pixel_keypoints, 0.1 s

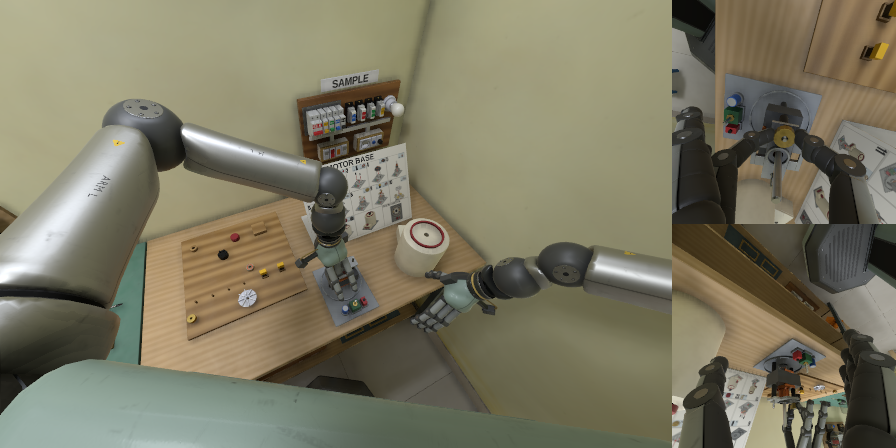R 245 201 637, -44 42 79, -36 72 -59, 126, tips 0 -75 145, 23 74 147, 0 74 147, -23 74 146. L -18 127 683, -1 62 78, -54 -66 52, 18, tips 0 19 144, 23 -92 138, 0 -16 146, -23 -90 138. Base. Head 7 51. Camera 1569, 0 -63 -78

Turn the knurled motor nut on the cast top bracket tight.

R627596499t500500500i500500500m500501500r500499500 L492529498493558495494569502t500489496i500503502m500516494r500507504 B500500500
